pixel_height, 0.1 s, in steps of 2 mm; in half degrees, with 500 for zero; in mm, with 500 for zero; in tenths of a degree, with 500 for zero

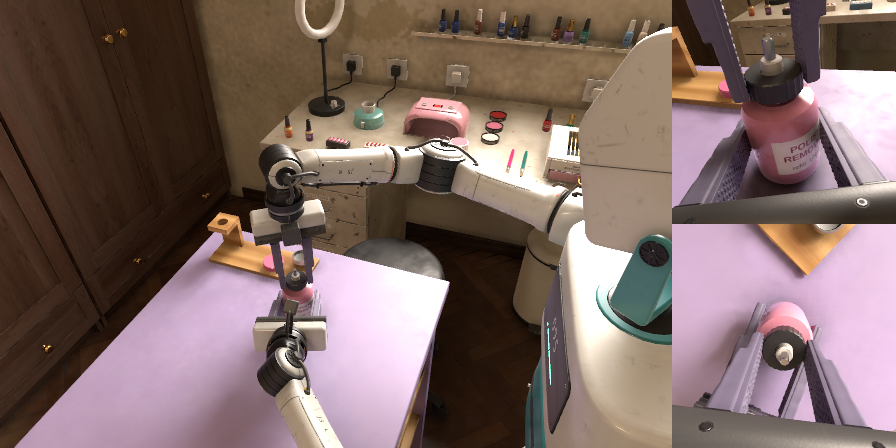R -111 694 705, 0 100 0, 97 0 23, 42. L -110 759 715, 2 34 94, 100 0 -2, 63. Base. Camera 1594, -3 62 78, 100 4 0

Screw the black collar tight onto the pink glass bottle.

R295277450500559500495 L298297417500500501495
